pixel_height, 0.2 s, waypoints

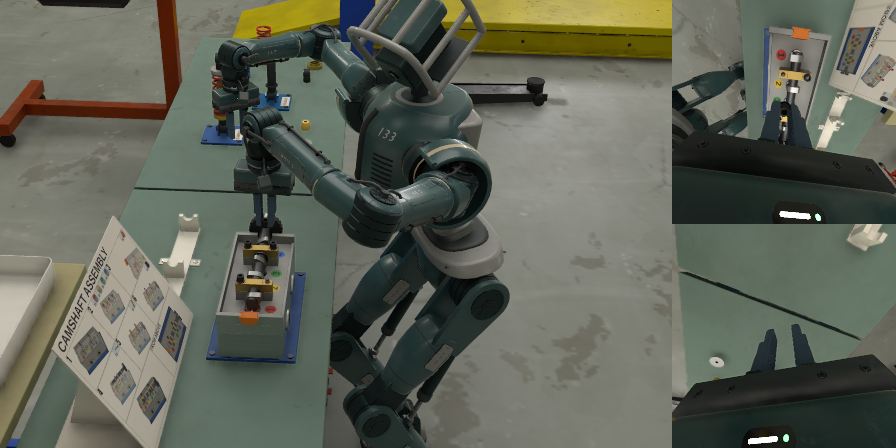R -231 1036 1998, 0 100 0, -85 0 -53, 22. L -121 948 1456, -1 100 0, -99 -1 15, 12. Base. Camera 1229, 1 55 84, 100 -2 0

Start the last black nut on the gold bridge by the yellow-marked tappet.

R237131193 L266243230500471500488 B500500500
